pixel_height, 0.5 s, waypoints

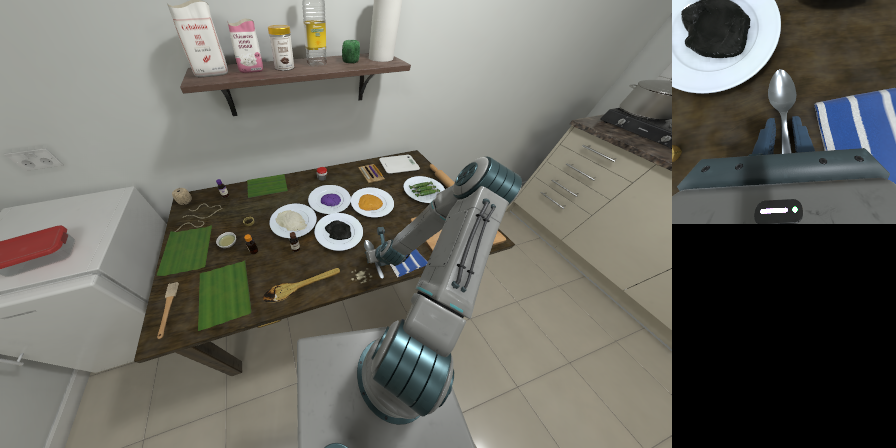R 163 818 539, -13 85 52, 96 -1 27, 24. Base. Camera 839, 0 75 66, 100 0 0

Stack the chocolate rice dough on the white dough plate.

R378232174 B500500500
